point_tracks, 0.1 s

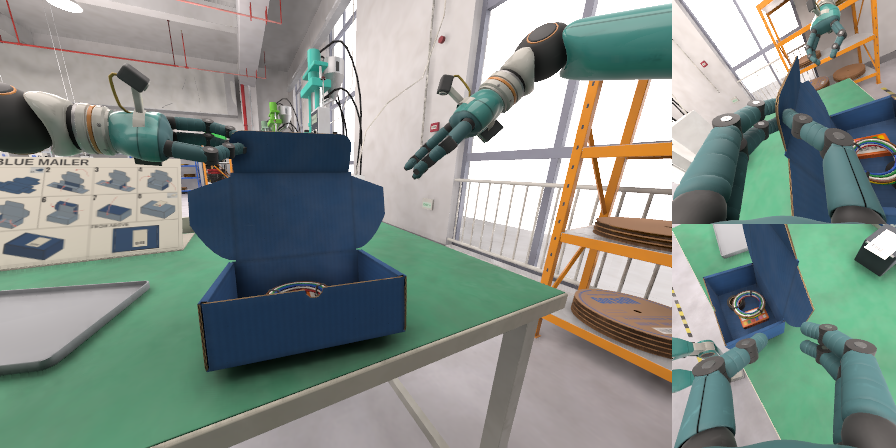R 147 -102 401, -70 66 26, 16 -20 97, 36, tips 0 -27 145, 12 26 146, -12 26 146. L -164 -127 369, 86 -4 50, 40 67 -62, 0, tips 0 5 144, 12 -10 147, -12 -6 146. Base. Head -9 14. Camera 236, 0 -97 -24
0: (475.8, 112.8, 0.370)
1: (421.0, 165.3, 0.374)
2: (414.9, 166.6, 0.428)
3: (0.000, -0.027, 0.145)
4: (0.012, 0.026, 0.146)
5: (-0.012, 0.026, 0.146)
10: (140.0, 134.5, 0.309)
11: (235.8, 148.6, 0.363)
12: (234.3, 143.0, 0.376)
13: (0.000, 0.005, 0.144)
14: (0.012, -0.010, 0.147)
15: (-0.012, -0.006, 0.146)
base: (0.000, 0.000, 0.000)
head: (-0.158, 0.245)

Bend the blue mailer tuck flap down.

0: (475.4, 112.2, 0.371)
1: (420.7, 164.7, 0.374)
2: (414.6, 166.1, 0.429)
3: (0.000, -0.028, 0.145)
4: (0.012, 0.025, 0.146)
10: (140.4, 148.7, 0.309)
11: (236.1, 158.9, 0.364)
12: (234.4, 151.2, 0.374)
13: (0.000, -0.016, 0.130)
14: (0.012, 0.016, 0.133)
15: (-0.012, 0.013, 0.137)
